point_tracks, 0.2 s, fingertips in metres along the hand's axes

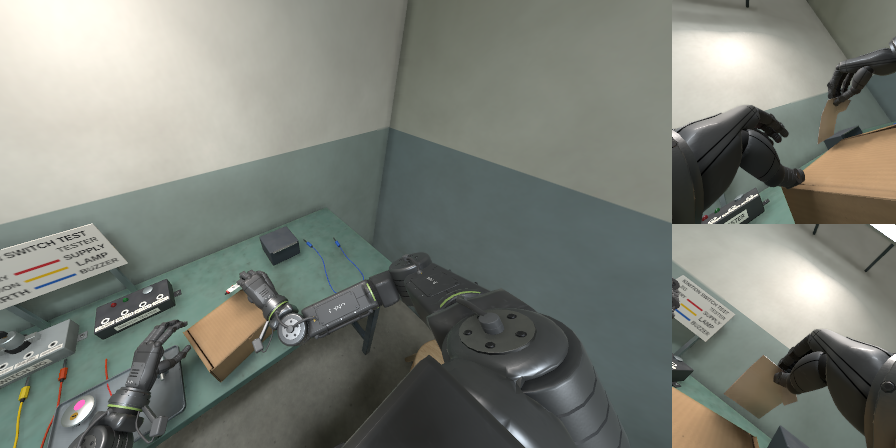R -252 162 602, -67 0 74, -36 -88 -33, 0, tips 12 36 103, 17 44 105, 4 45 104, -10 40 101, -24 42 92. L -368 273 541, 22 -12 97, 14 99 9, 48, tips 12 -8 104, 17 -69 106, 3 -69 105, -11 -70 102, -23 -71 92. Base. Camera 1504, 0 -77 -64
0: (260.5, 293.6, 0.514)
1: (243.2, 286.0, 0.606)
2: (239.6, 280.1, 0.599)
3 thumb: (0.012, 0.036, 0.103)
4 index: (0.017, 0.044, 0.105)
5 middle: (0.004, 0.045, 0.104)
6 ring: (-0.010, 0.040, 0.101)
7 little: (-0.024, 0.042, 0.092)
10: (127.0, 374.7, 0.424)
11: (185.5, 349.2, 0.544)
12: (179.7, 322.7, 0.537)
13 thumb: (0.012, -0.008, 0.104)
14 index: (0.017, -0.069, 0.106)
15 middle: (0.003, -0.069, 0.105)
16 ring: (-0.011, -0.070, 0.102)
17 little: (-0.023, -0.071, 0.092)
base: (0.000, 0.000, 0.000)

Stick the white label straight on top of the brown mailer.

0: (247.0, 310.4, 0.478)
1: (229.1, 301.2, 0.567)
2: (224.8, 295.2, 0.561)
3 thumb: (0.015, 0.050, 0.098)
4 index: (0.017, 0.035, 0.101)
5 middle: (0.004, 0.041, 0.103)
7 little: (-0.024, 0.041, 0.092)
10: (126.8, 374.7, 0.424)
11: (185.4, 349.3, 0.544)
12: (179.6, 322.7, 0.537)
13 thumb: (0.013, -0.008, 0.104)
